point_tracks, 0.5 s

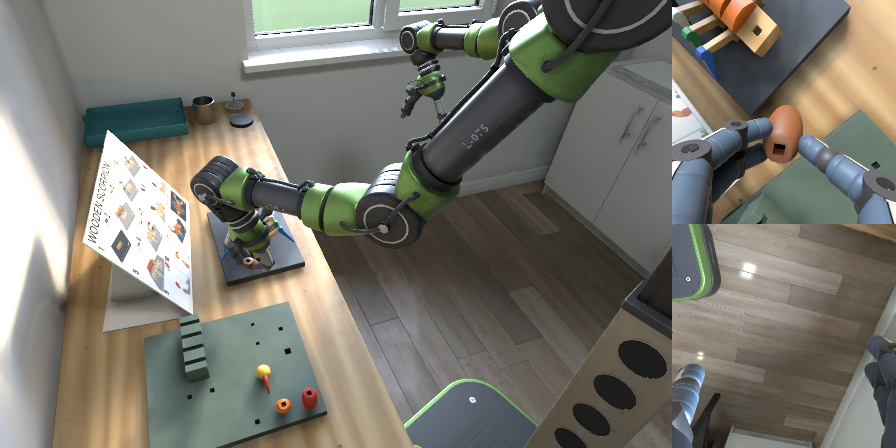R 259 -300 1334, -3 75 66, -63 -52 57, 126, tips 0 -75 146, 12 74 147, -12 74 147. L -190 82 998, -15 55 82, 84 51 -19, 21, tips 0 19 144, 12 -18 147, -12 -19 146. Base. Camera 851, 3 -75 -66
0: (429.8, 81.9, 1.255)
1: (442.1, 131.1, 1.292)
2: (405.2, 111.5, 1.376)
3: (0.000, -0.075, 0.146)
4: (0.012, 0.074, 0.147)
5: (-0.012, 0.074, 0.147)
10: (248.3, 231.2, 0.899)
11: (256.3, 265.2, 0.994)
12: (241.4, 255.5, 1.002)
13: (0.000, 0.019, 0.144)
14: (0.012, -0.018, 0.147)
15: (-0.012, -0.019, 0.146)
base: (0.000, 0.000, 0.000)

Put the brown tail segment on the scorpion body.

0: (429.9, 82.0, 1.255)
1: (442.2, 131.1, 1.292)
2: (405.2, 111.5, 1.376)
10: (265.3, 196.0, 0.977)
11: (265.6, 231.1, 1.068)
12: (254.5, 231.9, 1.059)
13: (0.000, 0.000, 0.136)
14: (0.012, 0.000, 0.140)
15: (-0.012, -0.003, 0.140)
